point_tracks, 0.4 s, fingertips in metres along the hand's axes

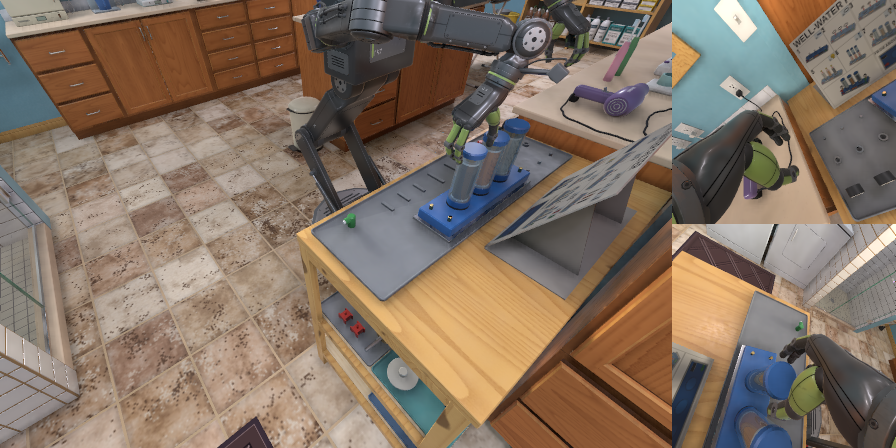R 311 -168 712, 22 67 71, -92 39 -8, 71, tips 11 2 124, 25 89 126, 6 88 125, -10 42 58, -22 40 52. L 666 -489 935, 6 73 68, -63 -50 60, 41, tips 15 -19 124, 23 -74 126, 6 -75 126, -10 -40 66, -22 -39 60. Base. Camera 1379, -3 -71 -70
0: (478.2, 98.7, 0.626)
1: (490.2, 141.5, 0.715)
2: (454.6, 156.4, 0.708)
3 thumb: (0.011, 0.002, 0.124)
4 index: (0.025, 0.089, 0.126)
5 middle: (0.006, 0.088, 0.125)
6 ring: (-0.010, 0.042, 0.058)
7 little: (-0.022, 0.040, 0.052)
10: (577.3, 10.7, 0.854)
11: (548.1, 56.9, 0.953)
12: (569.5, 60.7, 0.917)
13 thumb: (0.015, -0.019, 0.124)
14 index: (0.023, -0.074, 0.126)
15 middle: (0.006, -0.075, 0.126)
16 ring: (-0.010, -0.040, 0.066)
17 little: (-0.022, -0.039, 0.060)
base: (0.000, 0.000, 0.000)

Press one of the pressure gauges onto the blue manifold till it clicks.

0: (489.8, 74.1, 0.619)
1: (496.6, 118.9, 0.717)
2: (464.4, 136.1, 0.698)
3 thumb: (0.015, 0.002, 0.125)
4 index: (0.024, 0.092, 0.125)
5 middle: (0.006, 0.091, 0.126)
6 ring: (-0.010, 0.042, 0.063)
7 little: (-0.021, 0.039, 0.057)
10: (577.3, 10.7, 0.854)
11: (548.1, 56.8, 0.954)
12: (569.5, 60.7, 0.917)
14 index: (0.024, -0.075, 0.126)
17 little: (-0.021, -0.039, 0.059)
